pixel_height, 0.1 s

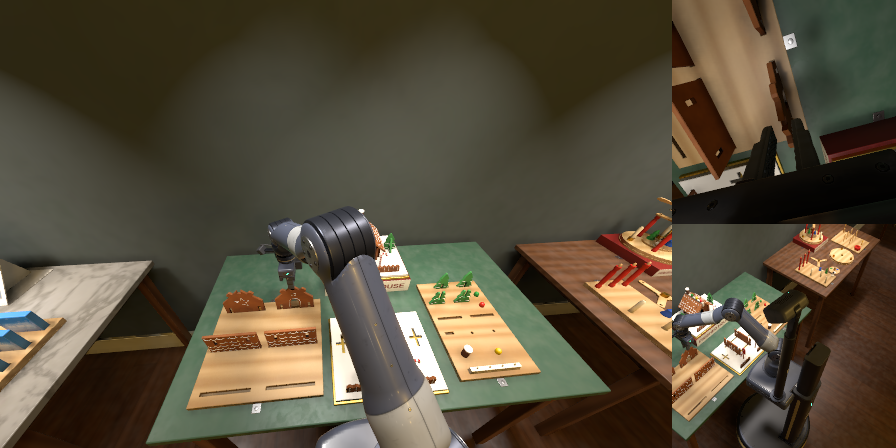R -154 621 512, 0 100 0, -9 0 100, 20. Base. Camera 782, 0 59 81, 100 0 0

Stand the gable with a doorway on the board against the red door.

R291283151 B500500500
